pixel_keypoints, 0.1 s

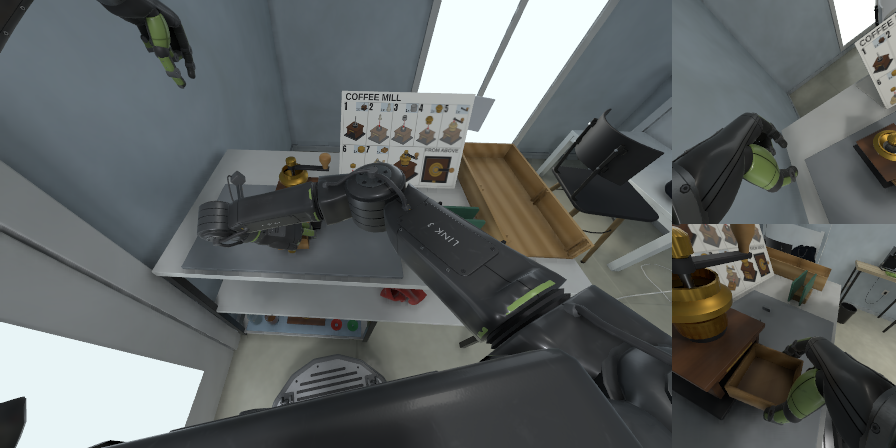R -121 28 614, -2 26 97, 100 -3 3, 82, tips 15 0 124, 24 97 125, 6 97 125, -10 42 56, -22 42 51. L -300 -296 445, 0 63 78, 0 78 -63, 19, tips 15 -23 124, 15 -71 125, 6 -44 74, -10 -40 66, -21 -39 60. Base. Camera 559, 0 -62 -78

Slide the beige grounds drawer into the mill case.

R447495506440513505472511505t501520500i500490501m500491500r500500500l501500500 L310149499346281504352272495t500500500i500500500m500501500r500500499l500500500 B500500500
